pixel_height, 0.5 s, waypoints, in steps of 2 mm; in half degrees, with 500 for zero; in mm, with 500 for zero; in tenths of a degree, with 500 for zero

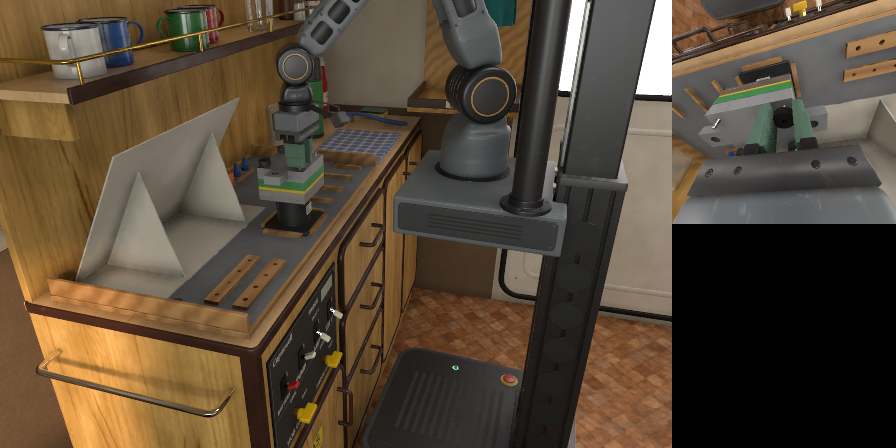R -83 357 1047, 0 100 1, -37 0 -93, 22. Base. Camera 1341, -1 44 90, 100 2 0

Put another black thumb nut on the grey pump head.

R299161488500533500496 B500500500
